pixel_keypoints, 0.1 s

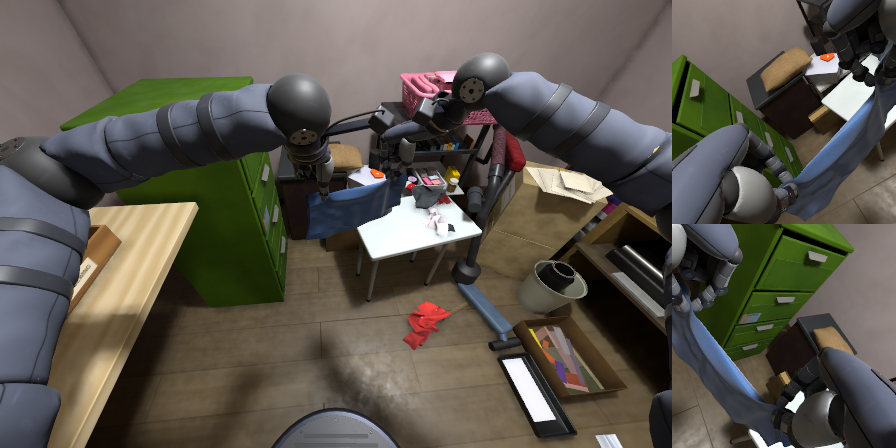R 124 -108 527, -3 74 67, -66 -52 55, 0, tips 14 42 123, 17 55 124, 6 45 63, -10 43 56, -22 42 51. L -25 -62 482, 5 72 69, 8 68 -72, 0, tips 16 -42 123, 16 -56 124, 7 -45 62, -10 -43 56, -22 -42 51. Base. Head 0 45. Camera 1304, 0 -70 -71

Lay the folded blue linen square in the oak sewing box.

R566342497558429498551423498t503514494i503485493m500500501r500500500l501500501 L480367497487458497486449498t501487495i503516493m500500500r500500501l500500501 B518500500 E501500
